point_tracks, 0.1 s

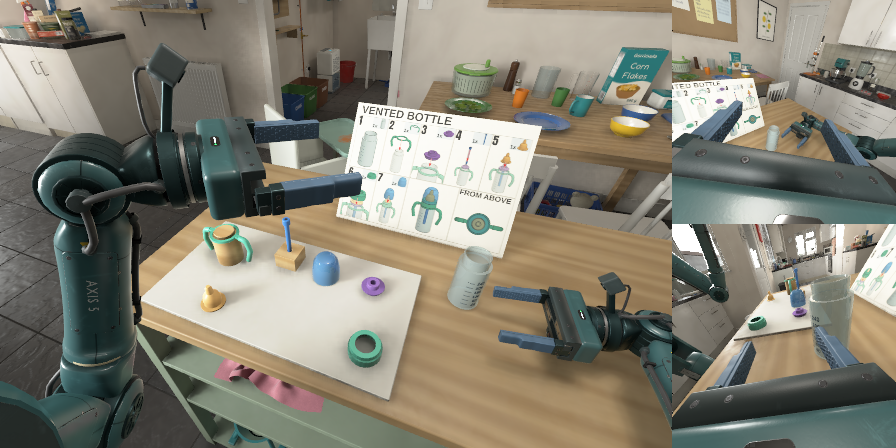R 287 152 548, -96 -9 27, 27 -59 76, 84. L -11 -73 335, 93 -17 33, 36 62 -69, 110. Base. Head 16 38. Camera 530, 0 -78 -62
0: (585.1, 324.7, 0.515)
1: (507.0, 338.5, 0.508)
2: (499.4, 289.3, 0.587)
10: (202.7, 165.9, 0.296)
11: (349.1, 186.8, 0.290)
12: (306.2, 127.1, 0.380)
base: (0.000, 0.000, 0.000)
head: (0.275, 0.669)

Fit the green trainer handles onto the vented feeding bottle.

0: (582.0, 317.3, 0.525)
1: (503.1, 330.5, 0.518)
2: (499.4, 277.9, 0.607)
